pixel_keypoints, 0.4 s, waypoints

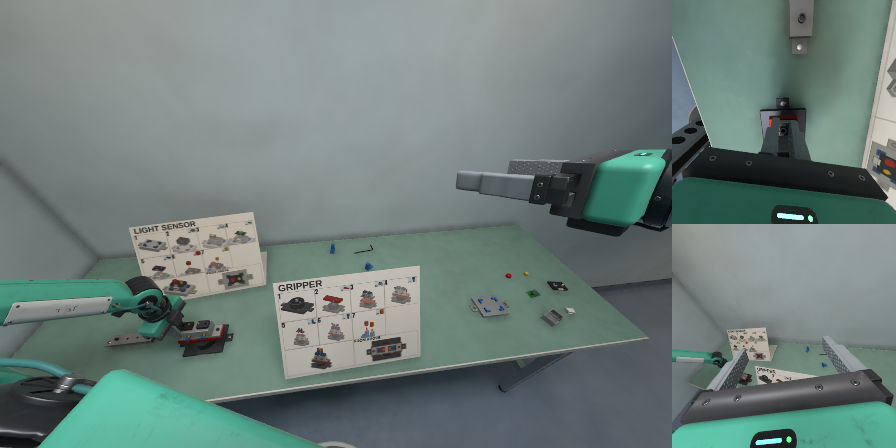R 201 -63 280, -51 -27 82, 86 -24 46, 110. L -487 335 695, 0 76 65, 9 -64 76, 14. Base. Head 15 40. Camera 1637, 0 -77 -64

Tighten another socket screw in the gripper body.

R819442500628435500683414500 L324632495343652497344670493 B500500500
